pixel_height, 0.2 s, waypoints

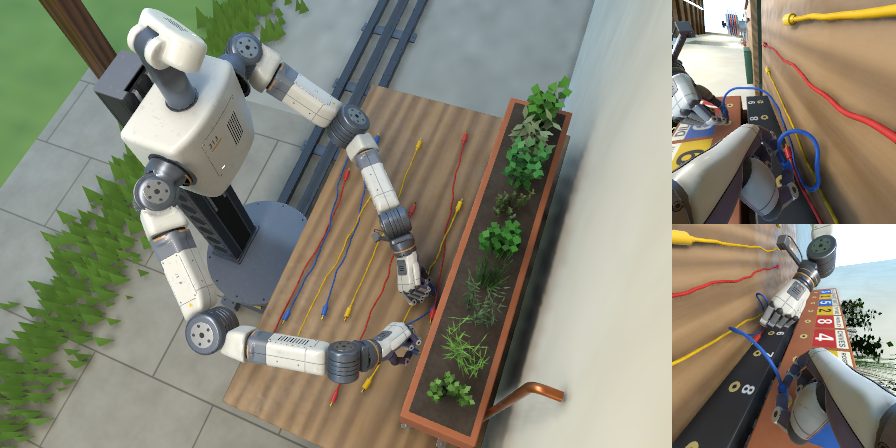R 55 1291 265, 66 70 -26, 37 -1 93, 2, tips 19 34 107, 19 58 108, 6 45 63, -10 43 56, -22 42 51. L 103 1390 436, 68 66 -30, 41 0 91, 3, tips 21 -33 107, 20 -57 108, 7 -45 62, -10 -43 56, -22 -42 51. Base. Camera 1422, -9 90 42, 99 10 0

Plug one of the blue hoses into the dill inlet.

R417351131500500500498t502527479i506474480m500500499r500500500l500500500 L428293030500500500497t501488495i501511494m500500500r500500500l500500500 B500500500
